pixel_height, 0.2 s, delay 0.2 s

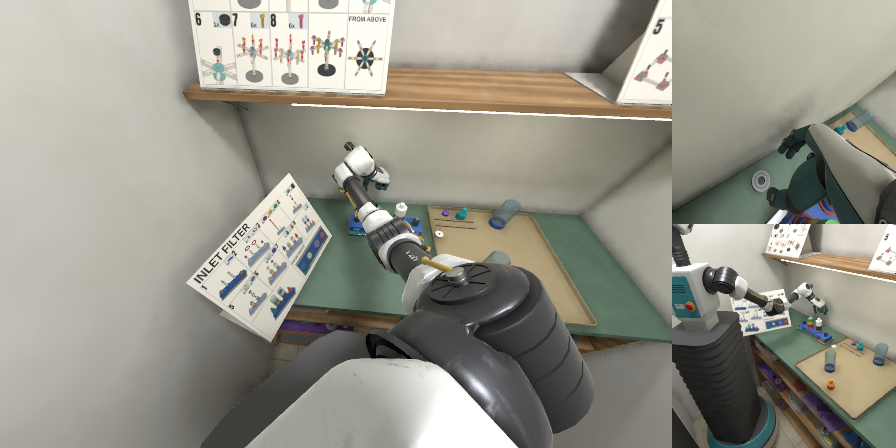R 147 603 688, -7 99 13, 89 0 45, 50, tips 15 14 124, 24 79 125, 7 79 125, -10 41 66, -22 39 59. Base. Head -38 50. Camera 720, 0 77 64, 100 0 0

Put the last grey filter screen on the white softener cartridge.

R373187116501501500501t500500500i500500500r500500500l500500500 B500500500
